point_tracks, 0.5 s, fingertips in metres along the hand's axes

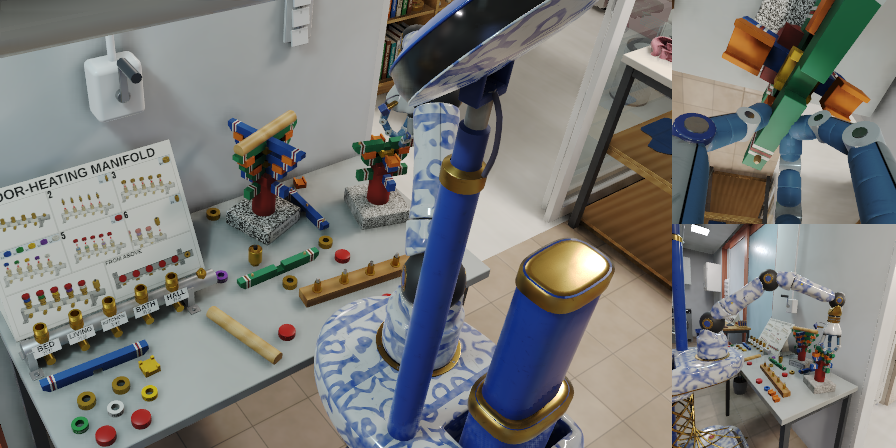R 151 -206 1834, -10 76 64, -35 -63 69, 10, tips 0 -18 146, 5 9 142, -5 9 142. Base. Camera 1964, 9 -76 -64
0: (406.3, 93.1, 1.757)
1: (400.8, 140.4, 1.823)
2: (395.7, 133.3, 1.844)
3 thumb: (0.000, -0.018, 0.146)
4 index: (0.005, 0.009, 0.142)
5 middle: (-0.005, 0.009, 0.142)
base: (0.000, 0.000, 0.000)

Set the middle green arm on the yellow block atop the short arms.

0: (405.6, 93.1, 1.761)
1: (400.0, 139.7, 1.829)
2: (396.6, 135.2, 1.843)
3 thumb: (0.000, -0.010, 0.141)
4 index: (-0.003, 0.003, 0.136)
5 middle: (0.003, 0.003, 0.136)
